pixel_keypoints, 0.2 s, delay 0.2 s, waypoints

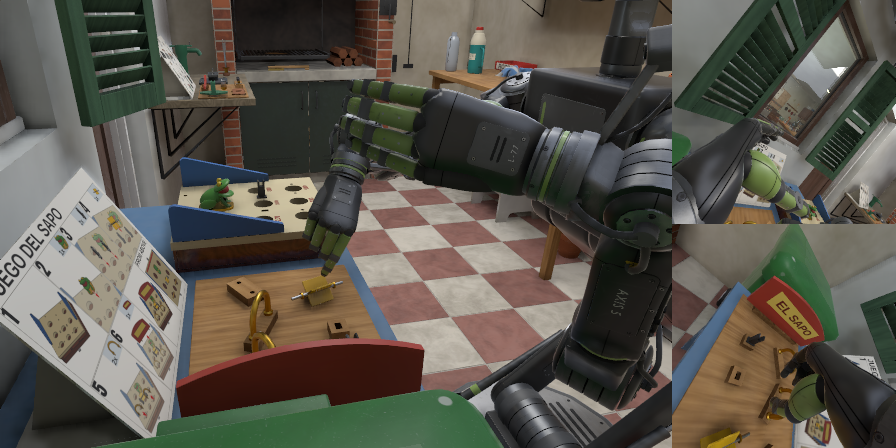R -14 62 784, -33 85 42, -6 42 -91, 18, tips 15 23 125, 15 70 125, 6 43 74, -10 40 66, -22 39 60. L 71 -113 463, -39 -34 86, 88 12 45, 96, tips 15 12 123, 21 -106 124, 4 -106 125, -13 -107 122, -28 -104 102. Base. Camera 518, 1 -91 -41

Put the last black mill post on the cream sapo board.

R543535409511627405519651396t500500500i500500500m500500500r500500500l500500500 L652356501616346501520304501 B500500500
